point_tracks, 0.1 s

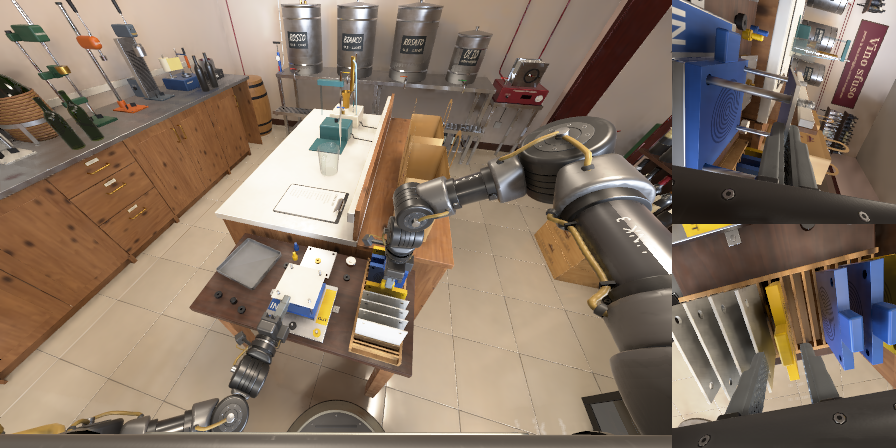R 162 164 676, 0 70 72, 27 -69 67, 34. L -154 238 697, 27 -63 72, 2 -75 -66, 3. Base. Head 0 46. Camera 1613, 0 -70 -72
0: (396.1, 253.4, 0.590)
1: (387.5, 285.0, 0.658)
2: (389.4, 269.8, 0.694)
10: (266.6, 338.5, 0.610)
11: (285.1, 297.6, 0.689)
12: (286.0, 301.5, 0.704)
base: (0.000, 0.000, 0.000)
head: (0.001, 0.800)

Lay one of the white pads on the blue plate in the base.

0: (396.0, 253.8, 0.592)
1: (387.4, 285.3, 0.660)
2: (389.3, 270.1, 0.696)
10: (266.8, 338.7, 0.611)
11: (285.3, 298.2, 0.692)
12: (286.1, 301.5, 0.705)
head: (0.000, 0.800)
